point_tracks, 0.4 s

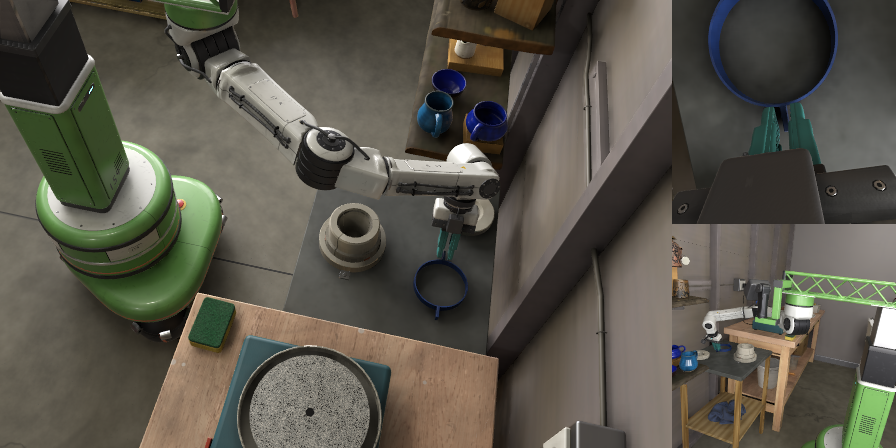R 252 63 1449, -12 84 53, -98 -18 6, 14. Base. Camera 1266, 5 -54 -84
0: (456.3, 205.9, 1.385)
1: (451.7, 251.7, 1.448)
2: (437.2, 249.0, 1.450)
base: (0.000, 0.000, 0.000)

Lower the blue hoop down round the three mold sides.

0: (455.6, 207.7, 1.390)
1: (451.1, 253.3, 1.453)
2: (436.6, 250.6, 1.455)
